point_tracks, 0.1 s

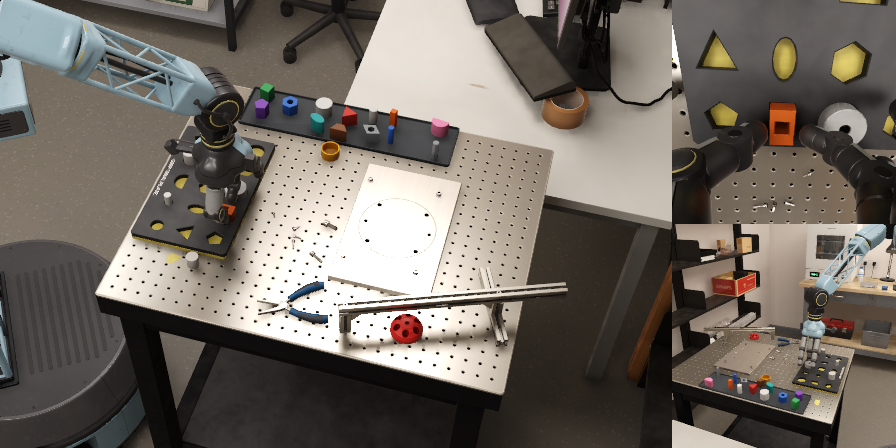R -206 -37 1933, 0 62 78, 27 -75 60, 28, tips 0 -27 176, 30 98 175, 0 24 177, -30 97 176. Base. Camera 2383, 1 -64 -76
0: (220.3, 160.6, 1.839)
1: (221.5, 212.6, 1.919)
2: (230.0, 193.8, 1.947)
3: (0.000, -0.027, 0.176)
4: (0.030, 0.098, 0.175)
5: (0.000, 0.024, 0.177)
6: (-0.030, 0.097, 0.176)
base: (0.000, 0.000, 0.000)

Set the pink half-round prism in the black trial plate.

0: (220.1, 153.4, 1.824)
1: (221.1, 206.6, 1.904)
2: (230.0, 186.8, 1.934)
3: (0.000, -0.028, 0.176)
4: (0.030, 0.112, 0.167)
5: (0.000, 0.026, 0.178)
6: (-0.030, 0.112, 0.167)
